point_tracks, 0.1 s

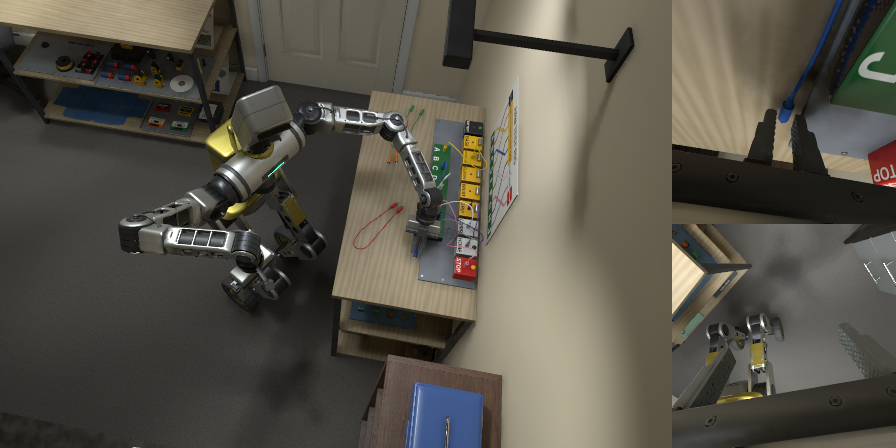R -218 156 1400, -3 49 87, -64 66 -39, 110. L 284 91 1805, -15 85 51, 97 23 -10, 18. Base. Camera 1634, 3 -49 -87
0: (250.1, 261.5, 1.295)
1: (271.7, 263.8, 1.425)
2: (238.3, 297.4, 1.374)
10: (423.8, 219.7, 1.744)
11: (421.0, 250.0, 1.804)
12: (410.5, 247.5, 1.807)
base: (0.000, 0.000, 0.000)

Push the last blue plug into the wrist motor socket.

0: (250.0, 261.5, 1.295)
1: (271.6, 263.8, 1.425)
2: (238.2, 297.4, 1.374)
10: (423.2, 221.3, 1.754)
11: (420.5, 251.4, 1.813)
12: (410.0, 248.9, 1.817)
